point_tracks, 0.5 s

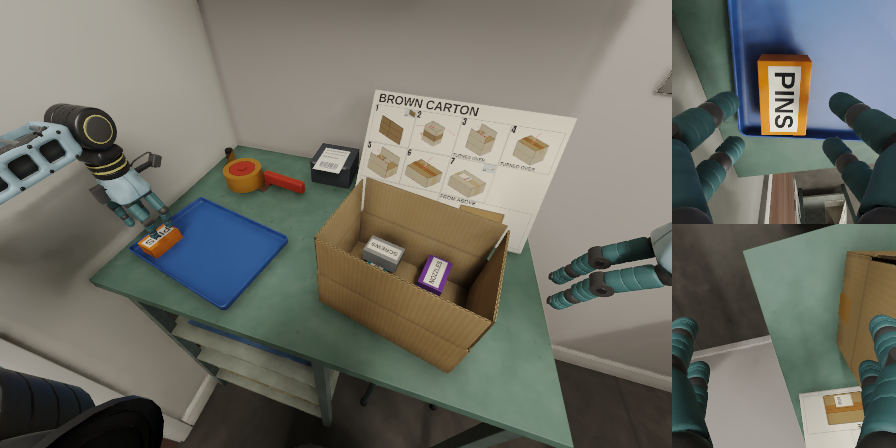R 312 96 288, 0 70 71, -85 -37 37, 112, tips 18 -66 131, 19 66 131, -19 66 131, -19 -66 131. L -414 -5 607, 0 70 72, 89 33 -32, 60, tips 19 38 131, 19 -38 131, -19 -38 131, -19 38 131. Base. Head 18 46. Camera 512, 0 -70 -72
0: (758.1, 239.0, 0.203)
1: (718.4, 348.0, 0.264)
2: (560.3, 286.0, 0.313)
3: (0.018, -0.066, 0.131)
4: (0.019, 0.066, 0.131)
5: (-0.019, 0.066, 0.131)
6: (-0.019, -0.066, 0.131)
10: (116.4, 176.3, 0.521)
11: (159.7, 226.9, 0.594)
12: (135.3, 215.1, 0.619)
13: (0.019, 0.038, 0.131)
14: (0.019, -0.038, 0.131)
15: (-0.019, -0.038, 0.131)
16: (-0.019, 0.038, 0.131)
base: (0.000, 0.000, 0.000)
head: (0.317, 0.795)

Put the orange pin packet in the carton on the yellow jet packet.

0: (757.5, 238.8, 0.203)
1: (718.0, 347.8, 0.265)
2: (560.0, 285.8, 0.313)
10: (129.0, 196.6, 0.554)
11: (168.5, 242.2, 0.628)
12: (145.2, 230.2, 0.653)
15: (-0.019, -0.038, 0.130)
16: (-0.019, 0.039, 0.131)
